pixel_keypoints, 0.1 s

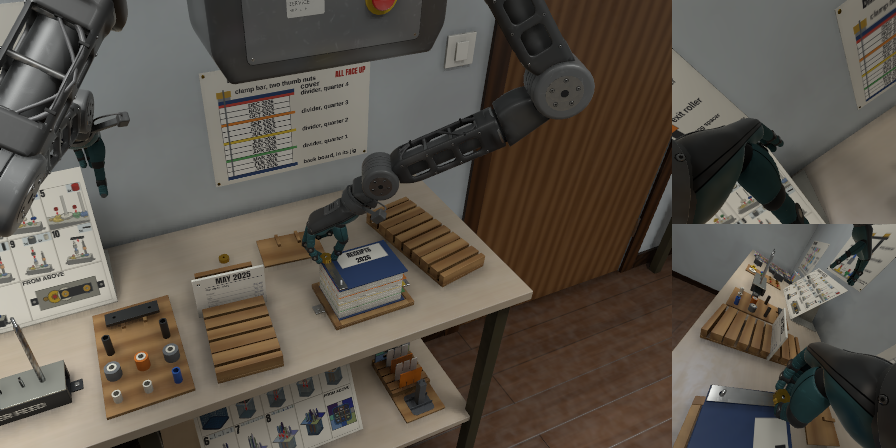R -20 68 1225, 0 79 62, -100 -2 2, 16, tips 13 32 124, 23 61 125, 6 63 125, -10 43 56. L -463 -95 1135, 0 79 61, 39 56 -73, 96, tips 15 12 123, 21 -106 124, 4 -106 125, -13 -107 122. Base. Camera 915, 0 -79 -61

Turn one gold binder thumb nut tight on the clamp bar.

R488478501494545501484545500t505517494i498493498m500492497r500499500 L249345500
